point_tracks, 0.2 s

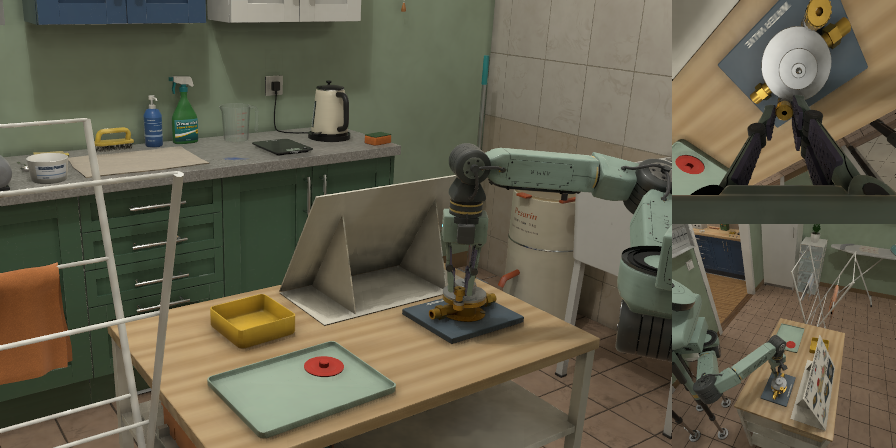R 249 118 1504, -2 95 32, 100 5 -8, 21. Base. Camera 681, 3 -95 -31
0: (463.6, 225.3, 1.466)
1: (448.7, 281.5, 1.506)
2: (469.4, 282.6, 1.503)
base: (0.000, 0.000, 0.000)

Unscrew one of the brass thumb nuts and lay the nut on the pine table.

0: (463.8, 224.8, 1.466)
1: (451.3, 282.9, 1.497)
2: (466.9, 280.2, 1.512)
